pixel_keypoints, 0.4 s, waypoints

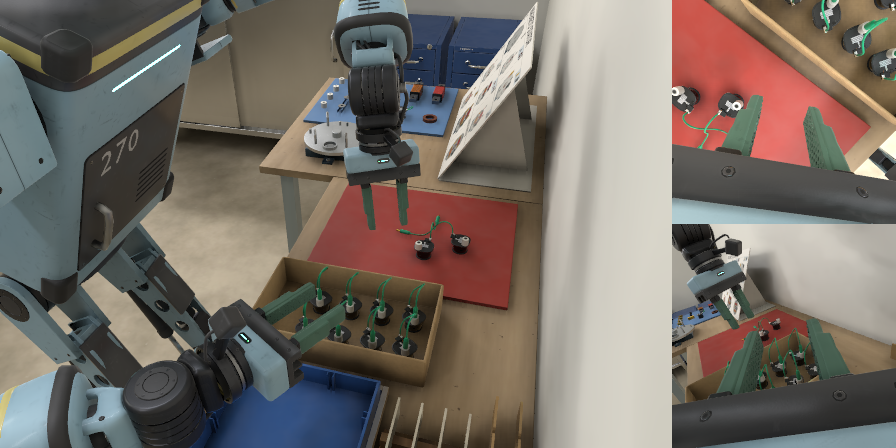R -19 97 689, 74 -43 53, 68 42 -61, 43. L 83 -8 928, 13 90 41, -99 15 -2, 41. Base. Camera 667, -4 -80 -60

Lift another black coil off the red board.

R401699499467599499502637499 L588392518566483547602489531
